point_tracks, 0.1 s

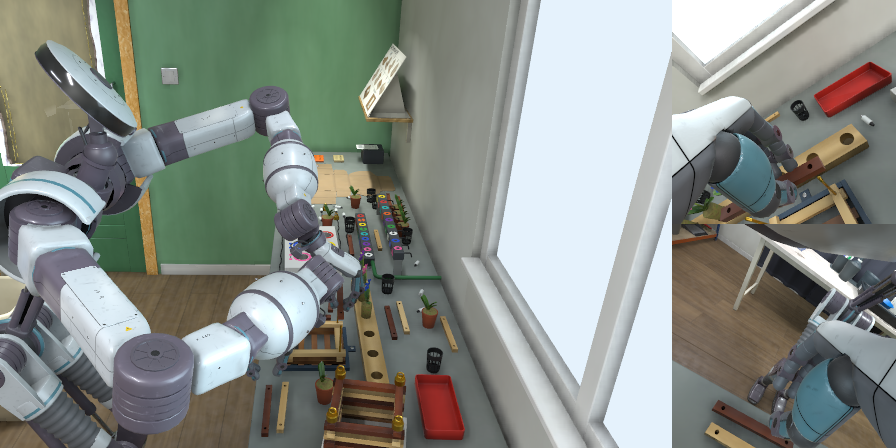R -158 328 1284, -3 91 42, -100 -1 -5, 27, tips 21 34 153, 34 81 155, 9 81 154. L 13 201 1470, -3 91 42, -100 -1 -5, 10, tips 21 -41 153, 34 -71 155, 9 -72 154. Base. Camera 976, 3 -91 -42
0: (264.0, 323.9, 1.234)
1: (275.5, 368.1, 1.286)
2: (254.7, 368.1, 1.283)
3: (0.021, 0.034, 0.153)
4: (0.034, 0.081, 0.155)
5: (0.009, 0.081, 0.154)
10: (341.5, 260.0, 1.420)
11: (334.2, 301.0, 1.469)
12: (345.9, 301.0, 1.470)
13: (0.021, -0.041, 0.153)
14: (0.034, -0.071, 0.155)
15: (0.009, -0.072, 0.154)
base: (0.000, 0.000, 0.000)

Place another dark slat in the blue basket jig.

0: (264.0, 323.9, 1.234)
1: (275.5, 368.1, 1.285)
2: (254.6, 368.1, 1.283)
10: (341.8, 261.3, 1.421)
11: (336.3, 302.0, 1.471)
12: (344.0, 302.0, 1.472)
13: (0.024, -0.065, 0.145)
14: (0.032, -0.059, 0.150)
15: (0.008, -0.062, 0.149)
